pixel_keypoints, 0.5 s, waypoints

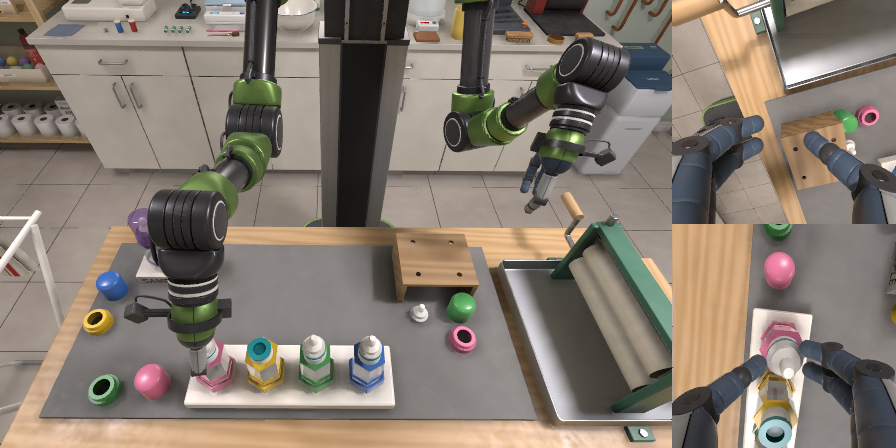R -211 187 589, -21 61 76, -20 -79 58, 31, tips 0 -24 145, 12 22 146, -12 24 147. L 374 -52 720, -2 66 75, -36 70 -62, 36, tips 0 27 145, 12 -27 147, -12 -26 147. Base. Camera 734, 2 -66 -75

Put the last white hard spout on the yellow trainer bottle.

R358617479364697479364644486t500497500i500504501m500502500 L722382500692475497694443502t500500500i500500500m500500500
